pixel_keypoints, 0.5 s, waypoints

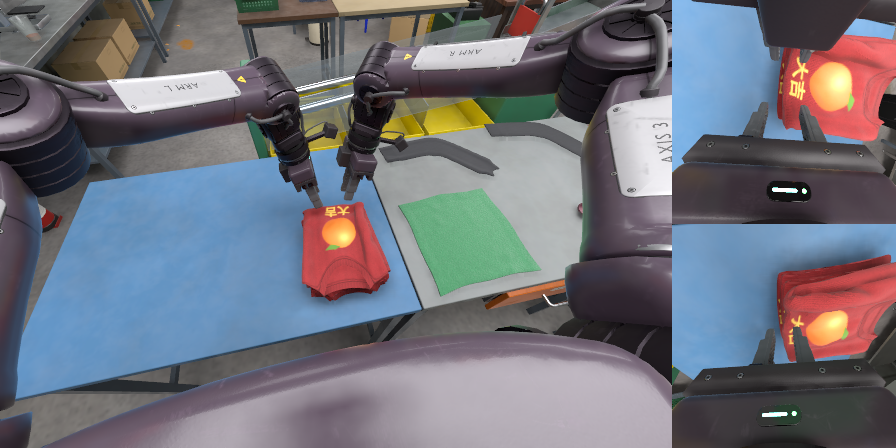R 28 -82 638, -22 70 68, 21 71 -67, 25. L -50 -69 629, 28 61 74, 20 72 -67, 44. Base. Camera 612, 0 -55 -83

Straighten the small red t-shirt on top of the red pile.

R535374423514423460522455440 L451391416473467442469434444 B500500500
